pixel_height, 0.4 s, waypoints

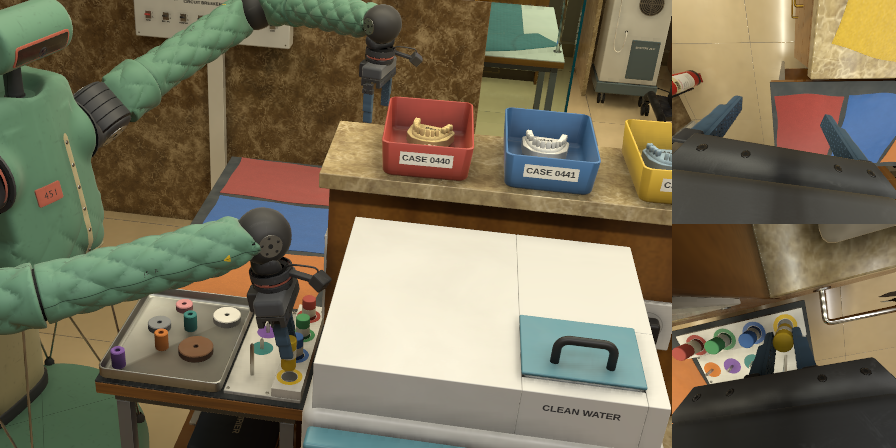R -42 907 1202, 20 98 -3, -16 0 -99, 24. L 131 815 2022, 0 100 0, -39 0 -92, 110. Base. Camera 998, 2 49 87, 100 -4 0

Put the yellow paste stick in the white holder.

R287350080500500500497 L376108183 B500500500
